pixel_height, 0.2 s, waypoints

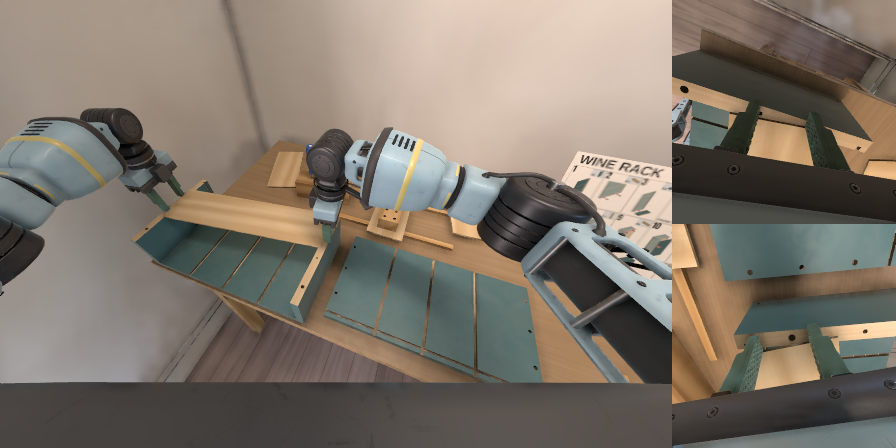R -13 433 350, -2 100 1, -23 0 -97, 49. L -457 433 454, 2 100 0, 23 0 97, 49. Base. Head 0 50. Camera 563, 0 76 64, 100 0 0

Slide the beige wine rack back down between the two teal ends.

R328229122500500502501 L175200125499502497500 B500500500
